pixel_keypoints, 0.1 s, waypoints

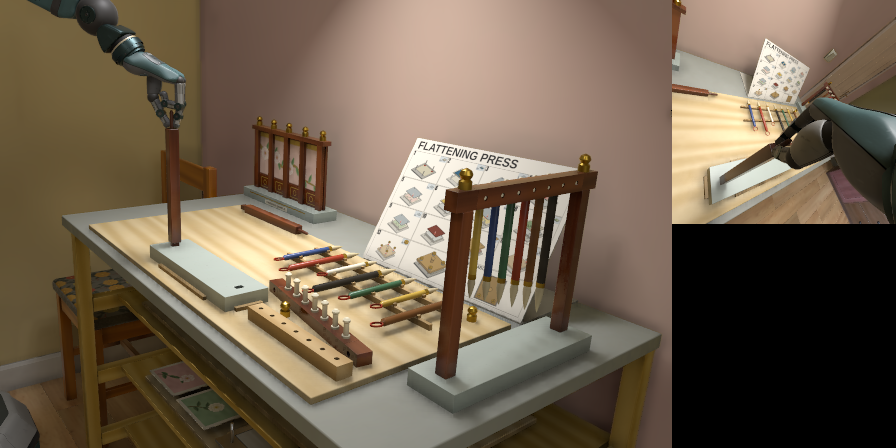R -328 -205 1251, 6 96 26, 99 -2 -17, 0, tips 14 39 123, 16 57 126, 6 44 67. Base. Camera 462, 5 -96 -28

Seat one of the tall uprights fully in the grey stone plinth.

R328271505331363504341363504t502507498i502486495m500500497 B500500500
